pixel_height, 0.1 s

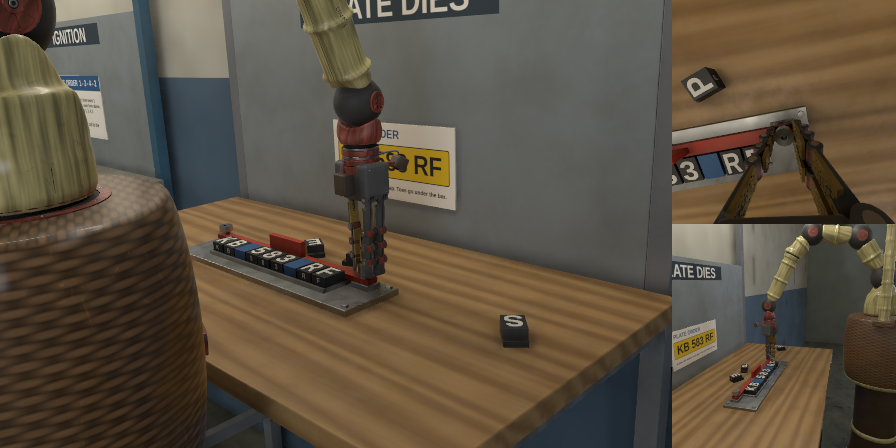R 29 382 1107, 0 100 -1, 56 -1 -83, 29. Base. Camera 440, -2 27 96, 100 6 0

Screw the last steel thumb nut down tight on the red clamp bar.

R365261058501500500490 B500500500
